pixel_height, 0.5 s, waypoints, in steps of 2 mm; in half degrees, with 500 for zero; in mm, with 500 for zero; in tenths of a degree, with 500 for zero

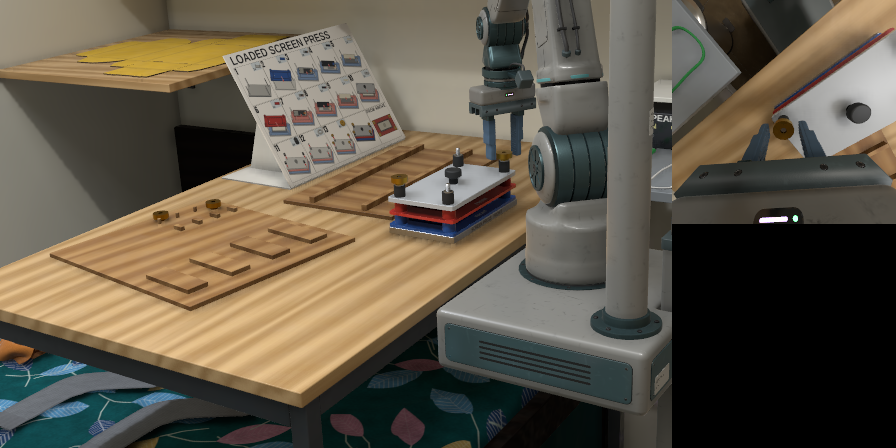R 267 514 1830, 0 100 -1, -92 0 -38, 41. Base. Camera 1461, -2 33 94, 100 7 0

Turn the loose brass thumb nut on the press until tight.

R503150473500401500500 B500500500
